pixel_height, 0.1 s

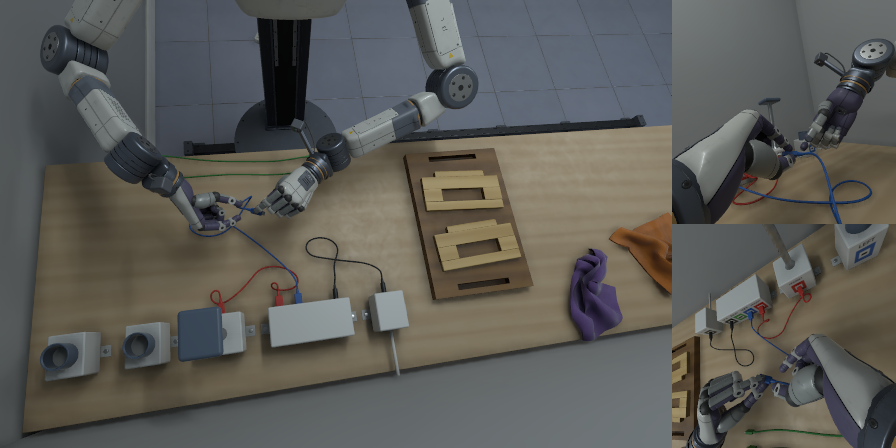R -123 780 263, 86 45 23, -11 62 -78, 8, tips 15 30 125, 15 63 125, 6 44 74, -10 41 66, -22 39 60. L -71 788 272, -75 48 -47, 9 76 64, 0, tips 16 -36 124, 19 -53 126, 6 -45 62, -10 -43 56, -22 -42 51. Base. Camera 907, 12 95 29, 99 -13 0

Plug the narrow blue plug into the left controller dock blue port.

R242208114495510490501t500500500i500500500m500500499r500500500l500500499 L259208120t505483494i500517493m500500500r500500500l500500500
